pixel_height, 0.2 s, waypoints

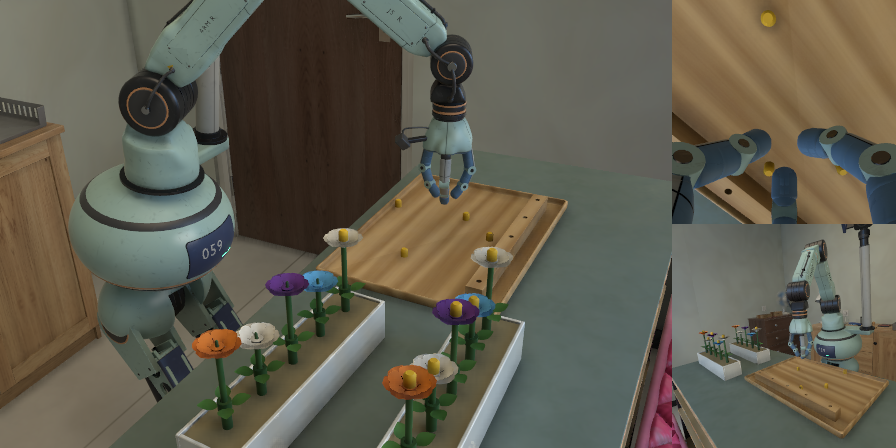R 186 583 1224, -1 100 0, 20 1 98, 22, tips 0 -19 147, 16 10 147, -17 10 147. Base. Camera 699, -2 46 89, 100 3 0

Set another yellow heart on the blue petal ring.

R454192095501503500501i501501499m500500500 B500500500
